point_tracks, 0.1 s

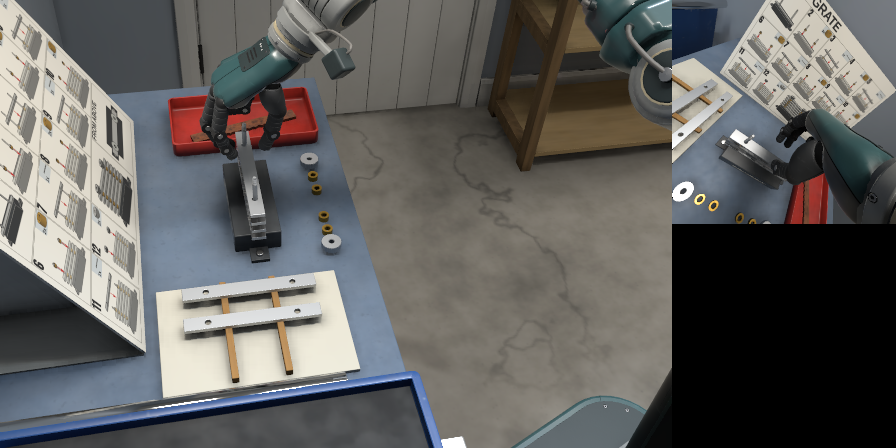R -109 -100 1016, -5 69 73, -97 14 -20, 27, tips 15 26 124, 24 68 125, 6 68 125, -10 40 66, -21 39 60. Camera 782, 5 -70 -72
0: (243.7, 61.7, 0.929)
1: (265.2, 139.8, 1.021)
2: (227.6, 144.4, 1.011)
3: (0.015, 0.026, 0.124)
4: (0.024, 0.068, 0.125)
5: (0.006, 0.068, 0.125)
6: (-0.010, 0.040, 0.066)
7: (-0.021, 0.039, 0.060)

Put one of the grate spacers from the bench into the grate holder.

0: (252.4, 49.6, 0.923)
1: (273.4, 129.2, 1.015)
2: (235.3, 133.7, 1.006)
